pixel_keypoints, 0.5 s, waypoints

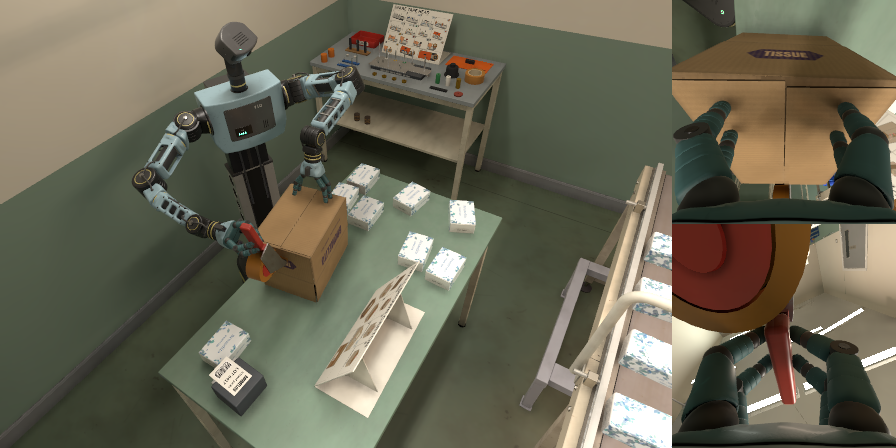R -240 51 1296, 88 20 -42, 35 -88 33, 15, tips 18 -20 131, 19 11 129, -19 14 130, -19 -17 130. L -87 -111 1596, -4 85 53, 92 24 -31, 111, tips 18 64 131, 19 -63 130, -19 -63 131, -19 63 131. Base. Camera 1338, -6 -70 -72

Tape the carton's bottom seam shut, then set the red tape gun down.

R389495491420511492423502488t501531485i500461467m500458468r500544466 L477412505491461506462452503t501497501i500505503m500500500r500500500 B500501500
